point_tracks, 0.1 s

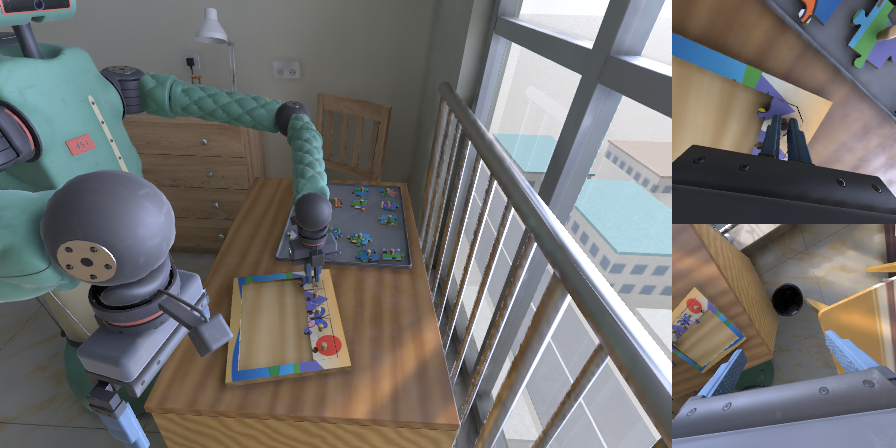R -176 174 407, -2 82 57, -26 54 -80, 110. L -60 139 974, -4 80 59, 94 -17 29, 10. Base. Camera 702, 2 -83 -56
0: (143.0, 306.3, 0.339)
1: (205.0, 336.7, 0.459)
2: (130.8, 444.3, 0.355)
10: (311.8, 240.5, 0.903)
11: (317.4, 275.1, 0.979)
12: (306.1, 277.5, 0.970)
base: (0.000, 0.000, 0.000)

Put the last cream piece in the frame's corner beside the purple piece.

0: (143.2, 306.2, 0.339)
1: (205.1, 336.7, 0.459)
2: (131.0, 444.2, 0.355)
10: (312.0, 241.8, 0.905)
11: (315.7, 276.6, 0.980)
12: (308.2, 278.2, 0.974)
